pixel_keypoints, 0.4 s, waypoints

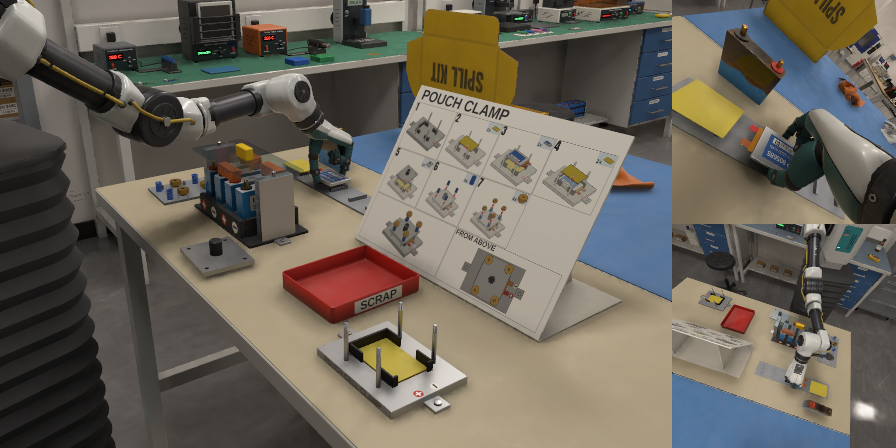R -12 -109 1475, 1 92 39, 82 -23 52, 33, tips 15 12 125, 15 78 125, 6 44 69, -10 40 62, -21 39 56. Base. Camera 514, -1 -92 -40

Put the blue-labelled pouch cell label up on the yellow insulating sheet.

R491313465486400466498393466t501519497i502482497m500500495r500501496l500501497 B500500500
